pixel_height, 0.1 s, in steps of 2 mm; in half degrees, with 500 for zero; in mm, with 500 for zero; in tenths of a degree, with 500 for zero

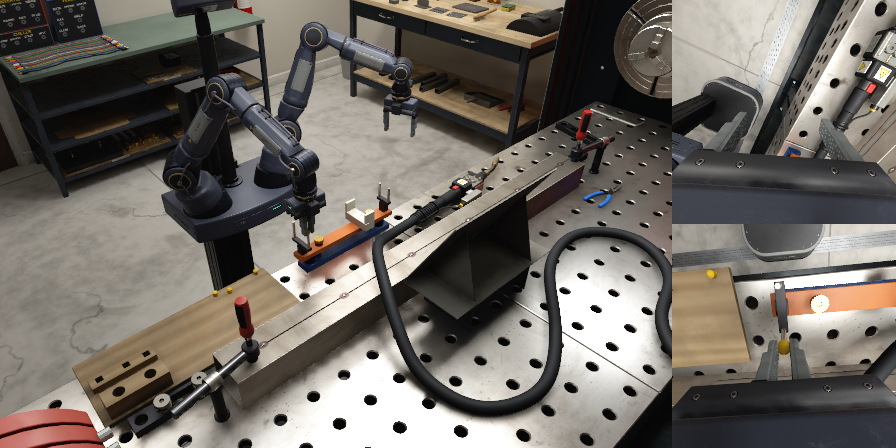R -107 964 1291, 0 100 0, 77 0 64, 14. L 208 888 1782, 0 100 0, 87 0 -50, 92. Base. Camera 1988, -1 59 81, 100 2 0

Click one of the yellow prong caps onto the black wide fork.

R307229512500500500487 L399129550500500500500 B500500500
